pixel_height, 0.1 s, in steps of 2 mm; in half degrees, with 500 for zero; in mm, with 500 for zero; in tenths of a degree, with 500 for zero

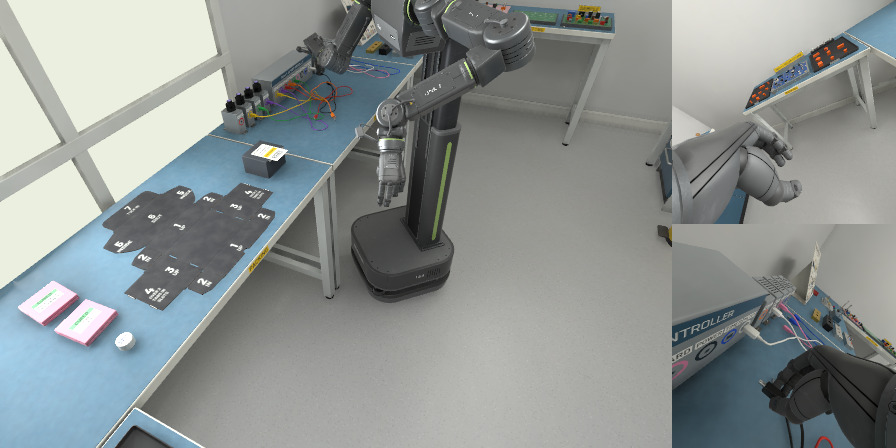R -112 801 1968, -8 100 4, 44 0 90, 7, tips 13 29 104, 20 48 105, 6 48 105, -8 35 47, -18 35 43. L 89 646 790, -9 100 0, -1 0 100, 26, tips 13 -20 104, 20 -59 106, 5 -59 105, -8 -34 56, -18 -33 50. Base. Camera 1677, -3 68 73, 100 4 0

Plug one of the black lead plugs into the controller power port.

R319072438500500500493t502518492i499491497m499489495r500500500l500500500 L381196516500500500500 B500500500
